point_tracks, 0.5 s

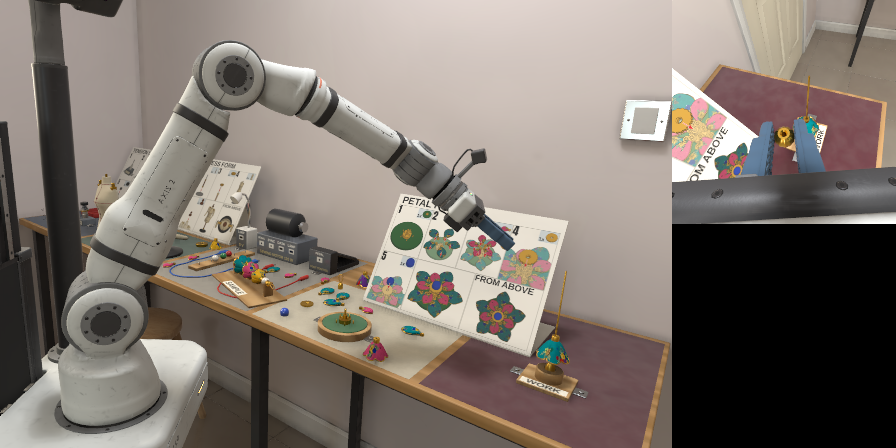R 316 31 893, 76 65 -4, -24 23 -94, 19. Base. Camera 475, 5 -97 -23
0: (455.4, 198.0, 0.898)
1: (503.7, 237.2, 0.912)
2: (505.7, 242.6, 0.875)
base: (0.000, 0.000, 0.000)

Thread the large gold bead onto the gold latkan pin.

0: (485.9, 198.4, 0.861)
1: (537.6, 240.4, 0.865)
2: (539.2, 245.4, 0.833)
